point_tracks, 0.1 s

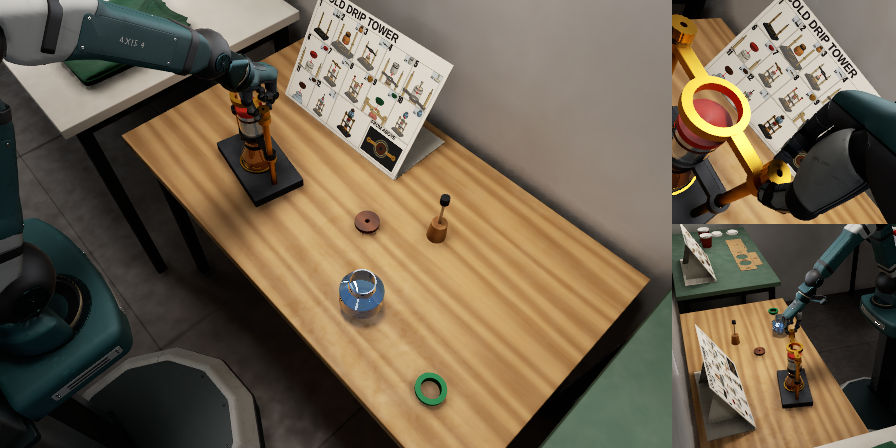R -147 -229 1016, 0 57 82, 59 -66 46, 10, tips 14 29 124, 15 64 125, 7 44 63. Base. Camera 966, 0 -57 -82
0: (253.8, 58.6, 0.917)
1: (256.8, 112.7, 1.009)
2: (266.6, 104.4, 1.022)
3: (0.014, 0.029, 0.124)
4: (0.015, 0.064, 0.125)
5: (0.007, 0.044, 0.063)
base: (0.000, 0.000, 0.000)

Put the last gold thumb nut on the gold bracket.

0: (253.8, 59.2, 0.918)
1: (258.5, 111.8, 1.012)
2: (265.0, 106.3, 1.022)
3: (0.014, 0.030, 0.124)
